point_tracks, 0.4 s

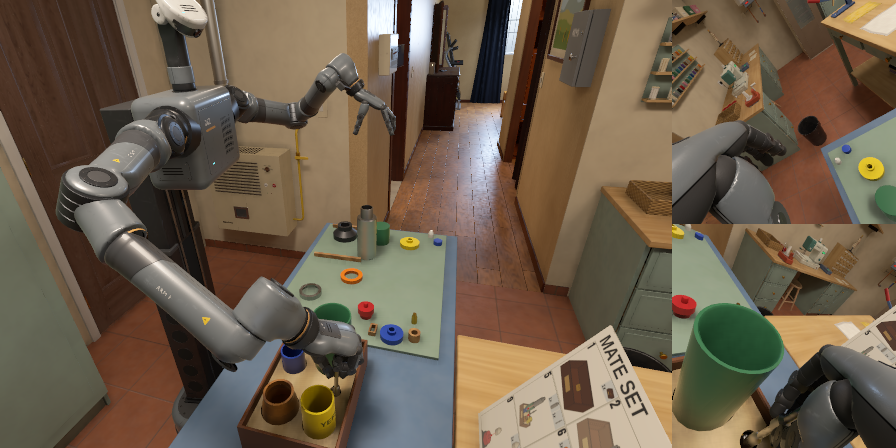R 2 263 668, 3 86 51, 97 -15 20, 5, tips 13 32 123, 24 53 124, 6 54 124, -14 42 57. L 125 -310 1212, 4 89 46, -99 -2 12, 96, tips 17 13 122, 29 -106 123, 6 -107 125, -18 -107 121. Base. Camera 663, -4 -89 -46
0: (334.2, 318.8, 0.607)
1: (329.6, 367.9, 0.665)
2: (342.9, 364.7, 0.670)
3: (0.013, 0.032, 0.123)
4: (0.024, 0.053, 0.124)
5: (0.006, 0.054, 0.124)
6: (-0.014, 0.042, 0.057)
10: (373.1, 92.0, 1.157)
11: (355.3, 130.1, 1.219)
12: (390.3, 129.7, 1.205)
13: (0.017, 0.013, 0.122)
14: (0.029, -0.106, 0.123)
15: (0.006, -0.107, 0.125)
16: (-0.018, -0.107, 0.121)
base: (0.000, 0.000, 0.000)

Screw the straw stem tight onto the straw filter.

0: (334.2, 319.7, 0.606)
1: (331.3, 368.1, 0.666)
2: (342.0, 366.2, 0.669)
3: (0.025, 0.064, 0.109)
4: (0.023, 0.040, 0.117)
5: (0.006, 0.037, 0.114)
6: (-0.013, 0.043, 0.057)
10: (373.2, 92.0, 1.157)
11: (355.3, 130.1, 1.219)
12: (390.3, 129.8, 1.206)
